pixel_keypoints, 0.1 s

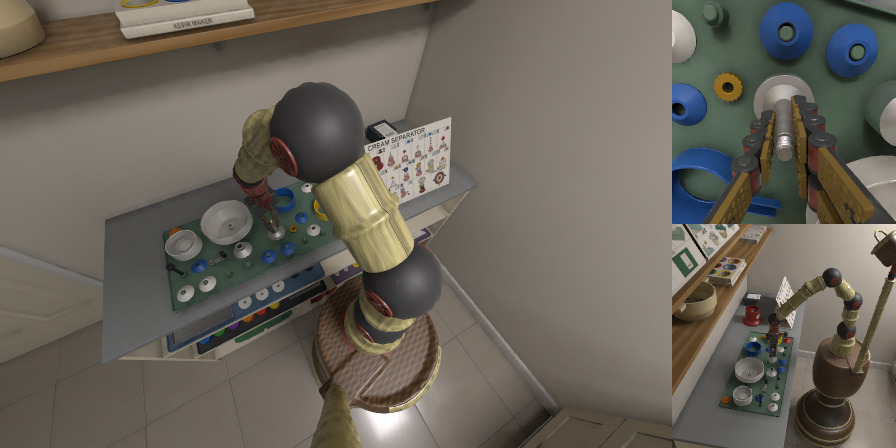R -239 5 851, 0 53 85, -72 59 -37, 14. Base. Camera 820, 0 -53 -85

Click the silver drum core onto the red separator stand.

R433457496443485494439489499
